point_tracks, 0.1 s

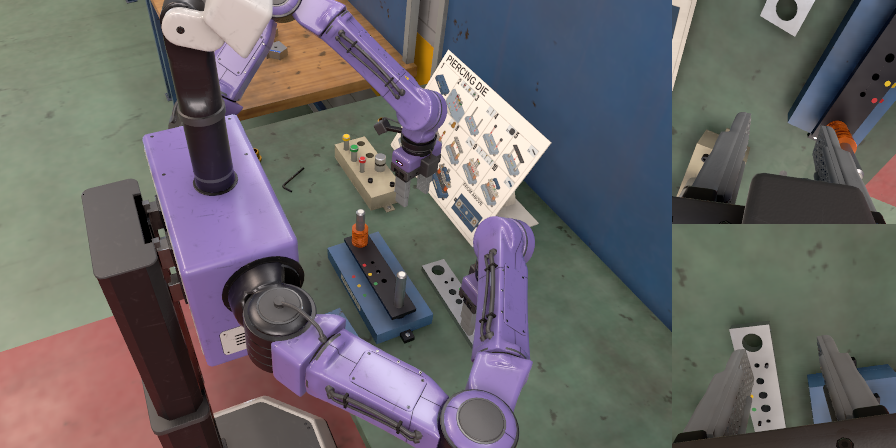R 267 175 1120, 0 70 71, -91 30 -29, 52. L 161 -66 1293, 1 70 71, -77 46 -44, 52. Base. Camera 1077, -1 -70 -71
0: (492.7, 277.0, 1.035)
1: (497.2, 312.1, 1.131)
2: (464.3, 325.8, 1.110)
10: (416.5, 146.7, 1.207)
11: (399.3, 199.2, 1.277)
12: (423.6, 184.2, 1.309)
base: (0.000, 0.000, 0.000)

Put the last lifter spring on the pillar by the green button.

0: (493.5, 274.1, 1.042)
1: (498.0, 309.4, 1.138)
2: (465.2, 322.7, 1.117)
10: (416.3, 146.6, 1.207)
11: (399.1, 199.2, 1.277)
12: (423.5, 184.2, 1.309)
